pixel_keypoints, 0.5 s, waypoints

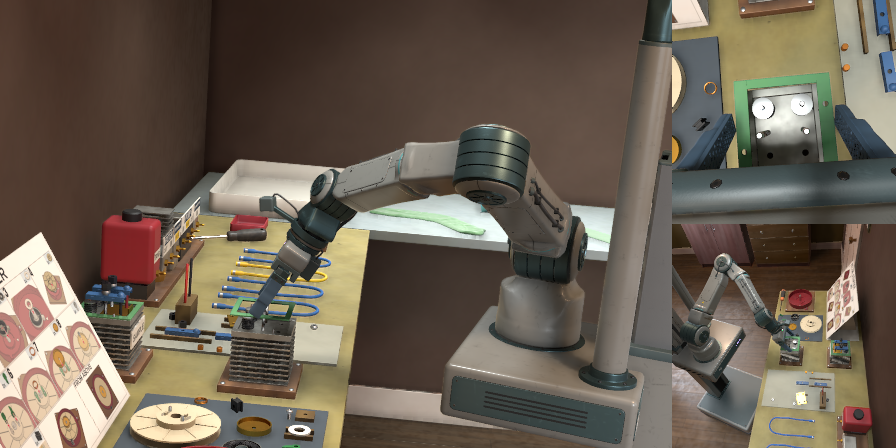R -125 130 1804, -56 79 23, 8 -22 97, 93. Base. Camera 1533, 8 -97 -24

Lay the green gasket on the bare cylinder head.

R467540501423638502432609499 B500500500
